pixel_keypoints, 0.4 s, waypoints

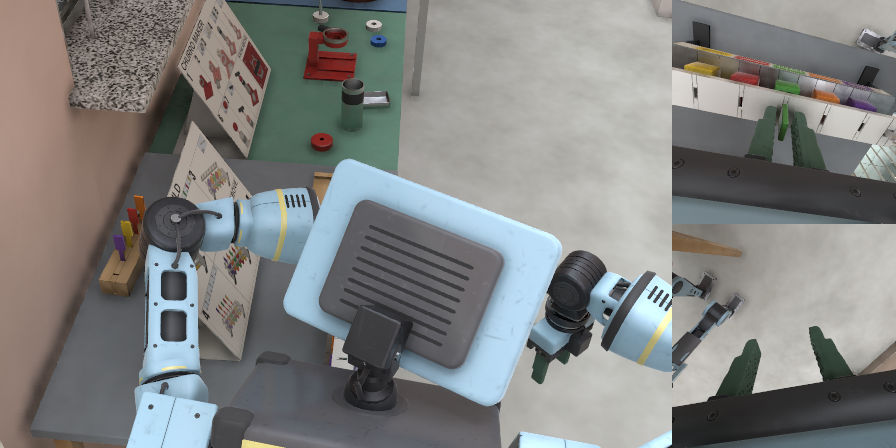R 360 237 1408, -1 73 68, 76 -43 48, 54. L 23 160 1566, -5 73 68, -9 68 -73, 18. Base. Camera 1316, 2 -73 -68

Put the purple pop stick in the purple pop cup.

R726639500 L515554495510633496512610496 B500500500
